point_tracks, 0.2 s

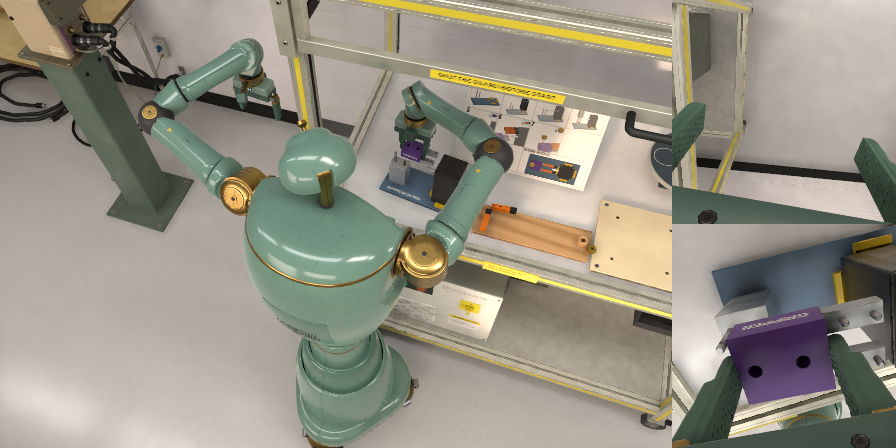R 232 -226 1743, 7 54 84, 88 37 -31, 61. L -222 -335 1717, 7 54 84, -89 -35 29, 110. Base. Camera 1539, -7 -54 -84
0: (414.9, 119.4, 1.643)
1: (400.5, 142.6, 1.756)
2: (425.5, 151.6, 1.731)
10: (251.6, 78.5, 1.616)
11: (240.6, 102.6, 1.736)
12: (278.4, 115.4, 1.698)
base: (0.000, 0.000, 0.000)

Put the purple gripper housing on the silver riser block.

0: (415.3, 120.4, 1.645)
1: (402.4, 144.0, 1.757)
2: (424.2, 151.8, 1.736)
10: (251.7, 78.6, 1.615)
11: (240.8, 102.7, 1.735)
12: (278.5, 115.5, 1.697)
